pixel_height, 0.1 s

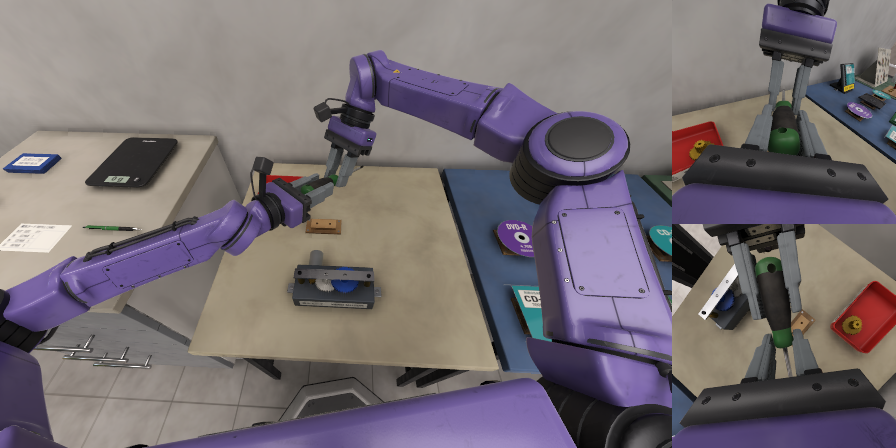R 0 390 439, -30 89 -34, -72 2 69, 27. L -33 381 404, 67 20 71, 73 -2 -68, 33. Base. Head -8 52. Camera 575, 0 79 62, 100 0 0

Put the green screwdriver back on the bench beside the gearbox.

R335177186500500500493 L320184195500500500467 B500500500
